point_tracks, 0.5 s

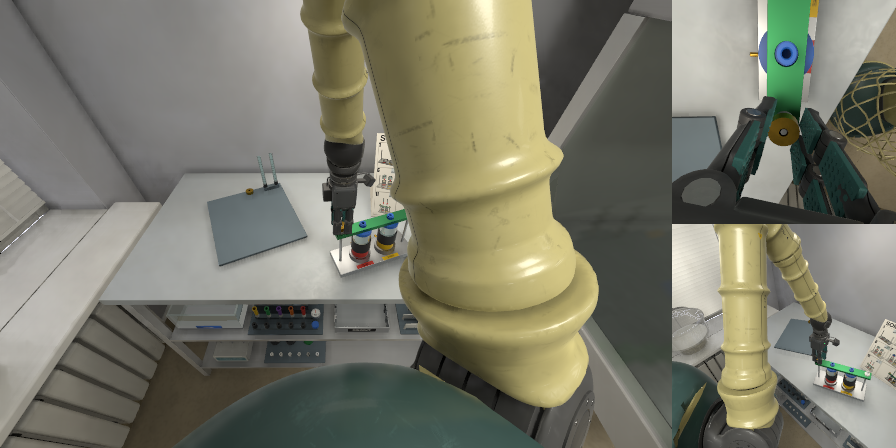R 15 -1 727, -1 71 71, 12 70 -70, 27. Head -39 45. Camera 706, 0 -70 -71
0: (341.9, 187.4, 0.642)
1: (339.3, 216.8, 0.743)
2: (341.7, 228.8, 0.710)
head: (-0.677, 0.792)

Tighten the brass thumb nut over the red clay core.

0: (341.8, 186.4, 0.641)
1: (344.4, 214.3, 0.747)
2: (336.7, 229.1, 0.707)
head: (-0.675, 0.791)
